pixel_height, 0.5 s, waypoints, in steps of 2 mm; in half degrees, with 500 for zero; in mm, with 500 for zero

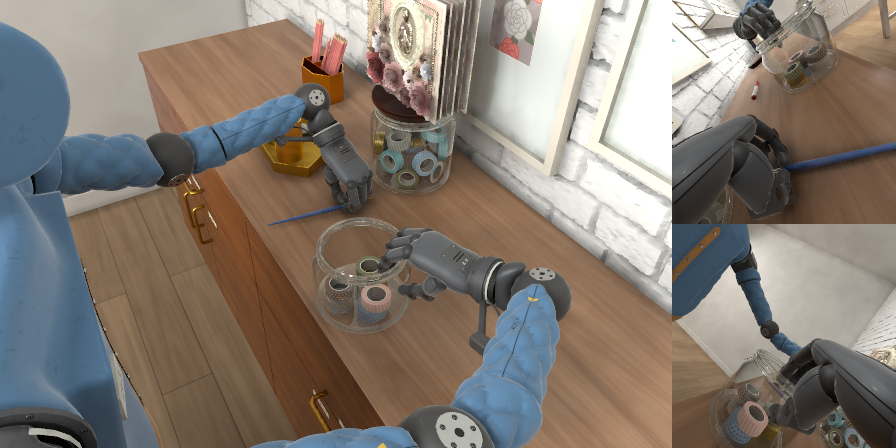R 72 624 597, -49 77 41, -59 -64 49, 23, tips 17 24 123, 25 65 124, 6 62 125, -15 71 121. L 3 729 889, 5 100 -5, -66 7 75, 0, tips 17 -34 107, 24 -51 109, 6 -44 70, -13 -40 62. Camera 1514, -2 65 76, 100 3 0

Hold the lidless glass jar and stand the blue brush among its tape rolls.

R395276444500500500484t501509499i500495499m500496499r500499500 L347189422501512482501t501495498i500504497m500500495r500499496
